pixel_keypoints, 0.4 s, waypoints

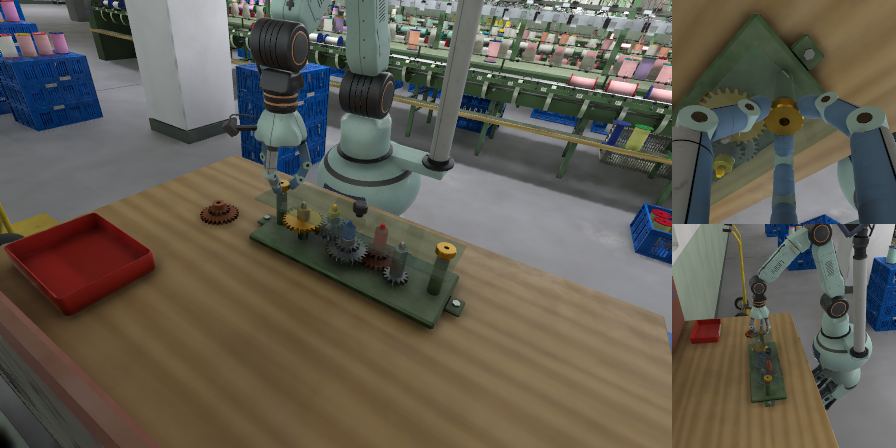R -110 -83 712, -8 83 56, 26 -52 81, 25, tips 0 -20 146, 18 10 146, -18 10 146. Base. Camera 446, 8 -83 -55

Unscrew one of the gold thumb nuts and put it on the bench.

R445350500445442508445432491t500529483i464479472m536480472 B500500500
